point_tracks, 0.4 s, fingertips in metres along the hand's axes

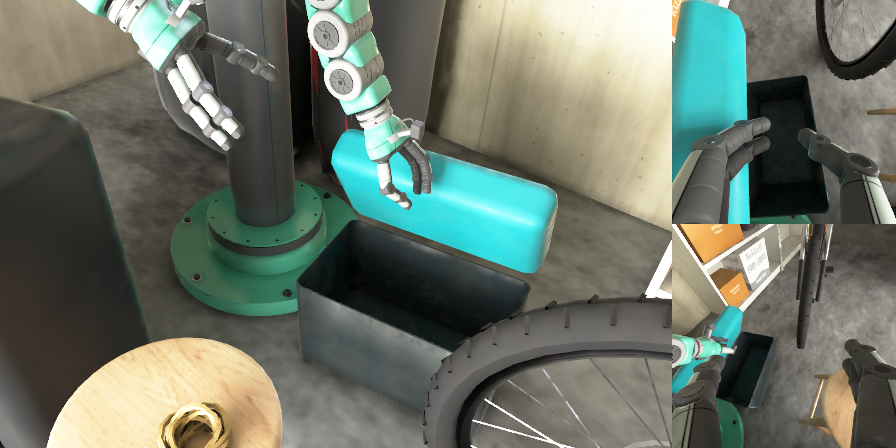R -105 -150 697, 75 59 29, -23 65 -73, 126, tips 0 -75 146, 12 74 147, -12 74 147. L 138 -55 1036, 45 82 35, -62 57 -53, 30, tips 0 24 146, 12 -23 147, -12 -23 147. Camera 1114, 0 -77 -63
0: (164.1, 29.9, 0.662)
1: (266.6, 70.6, 0.750)
2: (225.6, 130.7, 0.644)
3 thumb: (0.000, -0.075, 0.146)
4 index: (0.012, 0.074, 0.147)
5 middle: (-0.012, 0.074, 0.147)
10: (383.8, 133.8, 0.993)
11: (404.3, 200.0, 1.022)
12: (419.8, 184.7, 1.049)
13 thumb: (0.000, 0.024, 0.146)
14 index: (0.012, -0.023, 0.147)
15 middle: (-0.012, -0.023, 0.147)

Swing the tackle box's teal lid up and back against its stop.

0: (164.2, 29.8, 0.662)
1: (266.7, 70.5, 0.750)
2: (225.8, 130.7, 0.644)
10: (359.4, 184.0, 1.026)
11: (392.4, 242.0, 1.050)
12: (404.6, 223.5, 1.078)
14 index: (0.012, -0.022, 0.147)
